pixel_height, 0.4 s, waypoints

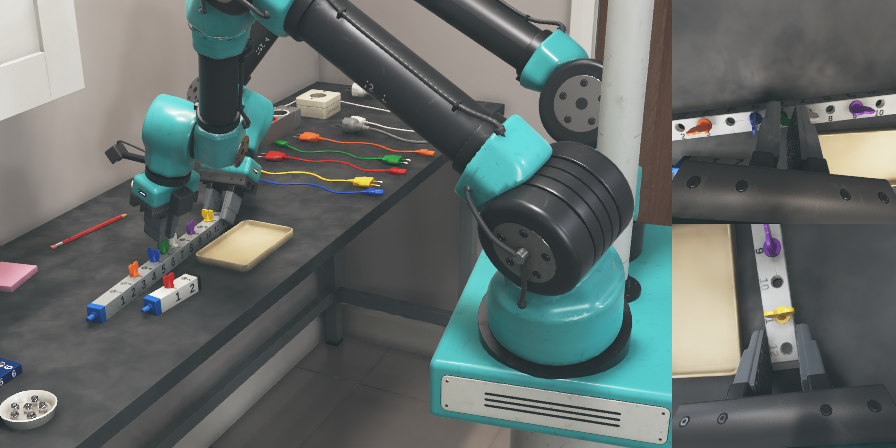R -222 690 1635, -25 78 -58, -92 0 40, 25. L -297 648 1484, -24 95 19, 64 1 77, 11. Camera 714, -1 40 92, 100 3 0

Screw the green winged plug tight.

R218214023500500500475 L157229067501418500500
